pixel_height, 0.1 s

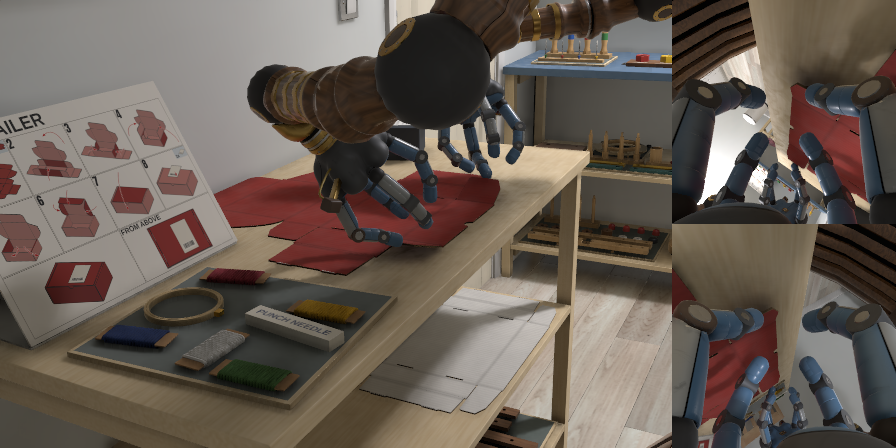R 266 414 1495, 18 72 -67, 3 -68 -73, 62, tips 0 -42 180, 39 0 179, 0 39 179, -39 0 179. L 95 415 1205, 67 72 17, -65 68 -33, 63, tips 0 44 180, 39 0 179, 0 -39 179, -39 0 179. Base. Camera 485, -2 33 94, 100 5 0

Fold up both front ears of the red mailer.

R486152087498499501492t500509498i500500500m500500500r500500500 L414201085502501498491t500490497i500500500m500500500r500500500 B500500500
